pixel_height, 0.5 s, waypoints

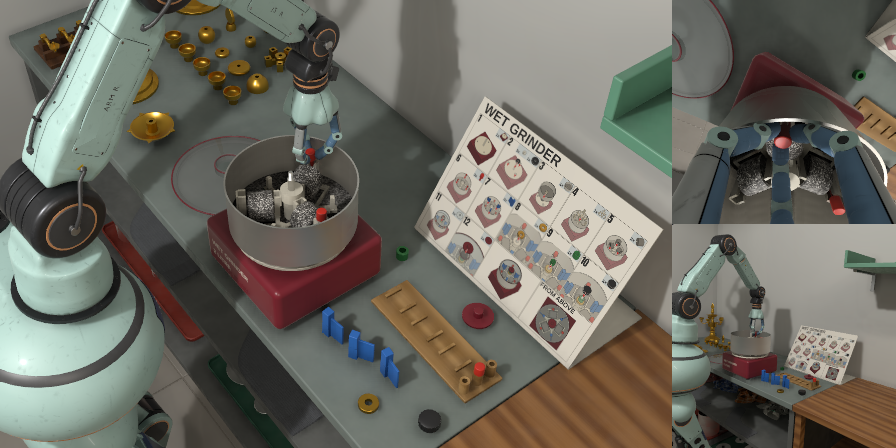R -45 1142 1264, -1 100 -3, 59 -2 -81, 13, tips 0 -13 146, 8 11 145, -17 6 147. Base. Camera 1365, 0 73 69, 100 0 0

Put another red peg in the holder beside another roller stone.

R312150223501500499506t500495501i504501500m499501500 B500500500
